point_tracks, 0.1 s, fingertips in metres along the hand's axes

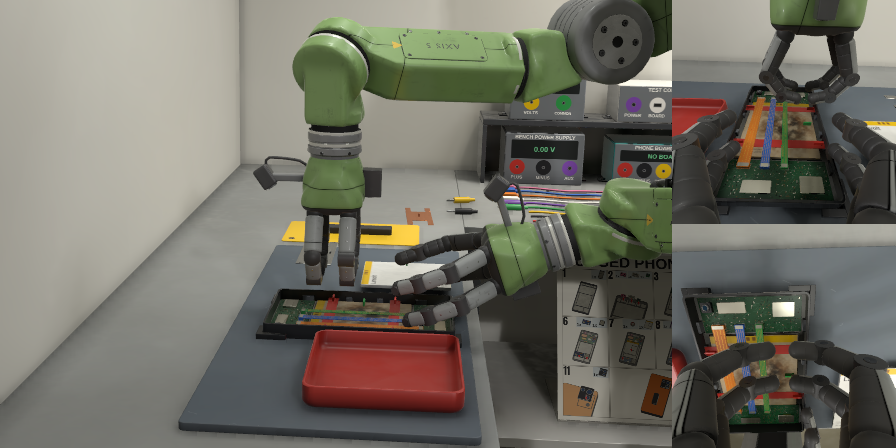R -3 68 1150, -1 97 24, 8 -24 97, 11, tips 18 -15 131, 18 12 130, -18 12 130, -18 -13 131. L 83 69 1113, -94 30 15, 8 -24 97, 97, tips 18 56 147, 18 -56 147, -18 -56 147, -18 57 147. Base. Camera 379, 1 -97 -24
0: (333.3, 179.4, 1.121)
1: (330.9, 286.3, 1.135)
2: (333.2, 278.3, 1.165)
3 thumb: (0.018, -0.015, 0.131)
4 index: (0.018, 0.012, 0.130)
5 middle: (-0.018, 0.012, 0.130)
6 ring: (-0.018, -0.013, 0.131)
10: (514.5, 253.5, 1.095)
11: (409.9, 270.5, 1.169)
12: (409.2, 301.8, 1.056)
13 thumb: (0.018, 0.056, 0.147)
14 index: (0.018, -0.056, 0.147)
15 middle: (-0.018, -0.056, 0.147)
16 ring: (-0.018, 0.057, 0.147)
base: (0.000, 0.000, 0.000)

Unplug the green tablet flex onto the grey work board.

0: (346.5, 185.1, 1.100)
1: (343.8, 294.1, 1.113)
2: (345.9, 285.6, 1.144)
3 thumb: (0.018, -0.014, 0.131)
4 index: (0.018, 0.013, 0.130)
5 middle: (-0.018, 0.014, 0.130)
6 ring: (-0.018, -0.014, 0.131)
10: (514.6, 253.9, 1.095)
11: (409.9, 270.8, 1.169)
12: (409.2, 302.2, 1.056)
13 thumb: (0.018, 0.057, 0.147)
14 index: (0.018, -0.056, 0.146)
16 ring: (-0.018, 0.054, 0.147)
